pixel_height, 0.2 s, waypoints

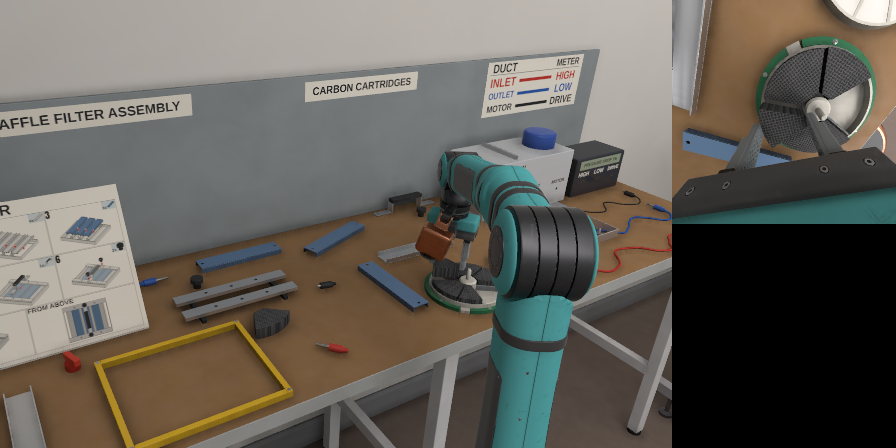R 286 677 1223, 0 100 0, 92 0 -40, 60. Base. Camera 743, 2 44 90, 100 -4 0

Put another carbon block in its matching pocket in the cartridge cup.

R447262060500500500490 B500500500
